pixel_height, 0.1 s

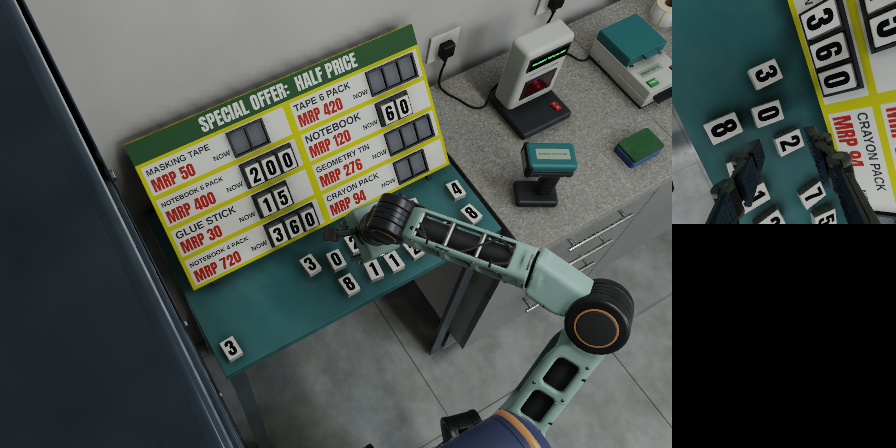R 54 1241 644, -19 93 32, -40 -37 84, 50. Base. Camera 1334, 1 87 48, 100 -2 0

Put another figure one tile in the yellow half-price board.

R367253077476503487500 B500500500
